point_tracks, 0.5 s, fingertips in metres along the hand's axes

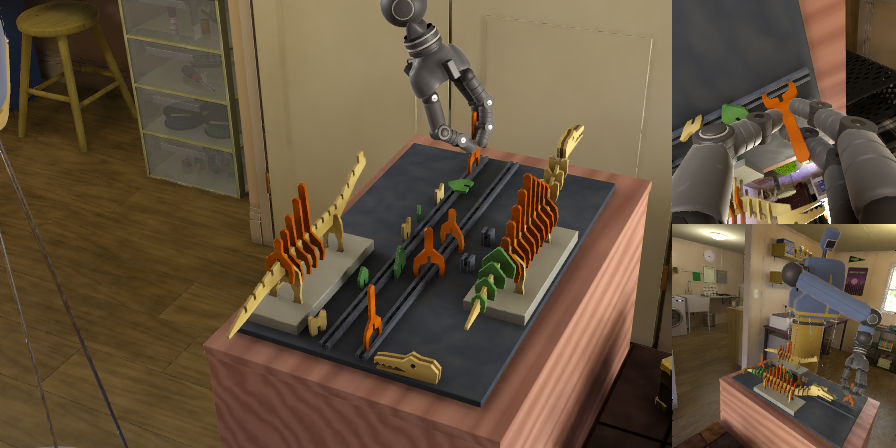R 235 -147 1810, 47 81 34, 75 -57 32, 0, tips 0 -12 176, 15 14 179, -15 5 176. Base. Camera 927, -5 -85 -53
0: (441.1, 77.8, 1.769)
1: (467.4, 140.9, 1.807)
2: (475.7, 134.6, 1.813)
3 thumb: (0.000, -0.012, 0.176)
4 index: (0.015, 0.014, 0.179)
5 middle: (-0.015, 0.005, 0.176)
base: (0.000, 0.000, 0.000)

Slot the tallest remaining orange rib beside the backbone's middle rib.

0: (440.3, 65.8, 1.756)
1: (467.0, 129.5, 1.793)
2: (475.2, 123.1, 1.800)
3 thumb: (0.000, -0.005, 0.174)
4 index: (0.015, 0.004, 0.175)
